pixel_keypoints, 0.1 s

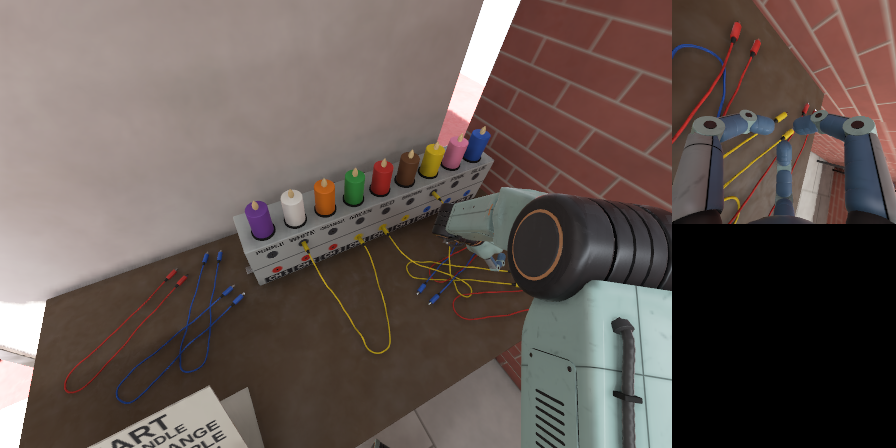R 456 68 745, 78 28 55, 42 41 -81, 25, tips 0 -20 133, 17 10 133, -18 10 132. Base. Head 30 51. Camera 714, 0 -63 -78

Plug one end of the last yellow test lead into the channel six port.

R651513506660534509676551500i500500500m500500500
